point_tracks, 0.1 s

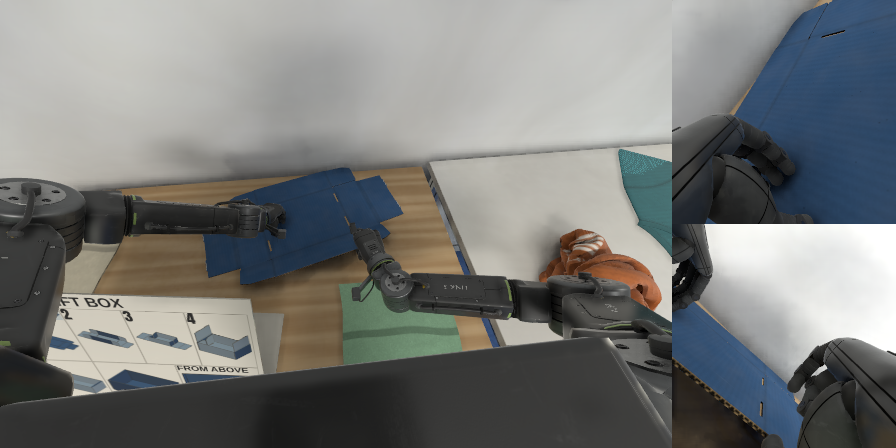R 50 46 687, -21 -2 98, -29 -95 -8, 25, tips 13 14 90, 14 66 92, 5 36 62, -8 34 55, -18 33 50. L -167 9 748, 1 54 84, -20 83 -53, 33, tips 11 -16 105, 18 -61 105, 3 -61 105, -10 -61 102, -23 -63 92. Base. Head -6 57. Camera 649, 0 -54 -84
0: (368.6, 244.6, 0.569)
1: (356.1, 247.9, 0.689)
2: (351.4, 232.2, 0.685)
3: (0.013, 0.014, 0.090)
4: (0.014, 0.066, 0.092)
5: (0.005, 0.036, 0.062)
6: (-0.008, 0.034, 0.055)
7: (-0.018, 0.033, 0.050)
10: (268.6, 200.9, 0.647)
11: (275.0, 233.6, 0.734)
12: (280.7, 218.6, 0.762)
13: (0.011, -0.016, 0.105)
14: (0.018, -0.061, 0.105)
15: (0.003, -0.061, 0.105)
16: (-0.010, -0.061, 0.102)
17: (-0.023, -0.063, 0.092)
base: (0.000, 0.000, 0.000)
head: (-0.101, 1.001)

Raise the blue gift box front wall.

0: (368.1, 240.4, 0.565)
1: (354.6, 241.9, 0.684)
2: (350.3, 226.9, 0.679)
3: (0.013, 0.017, 0.089)
6: (-0.008, 0.034, 0.056)
10: (268.9, 202.9, 0.652)
11: (274.9, 235.5, 0.738)
12: (280.8, 219.8, 0.768)
13: (0.011, -0.014, 0.105)
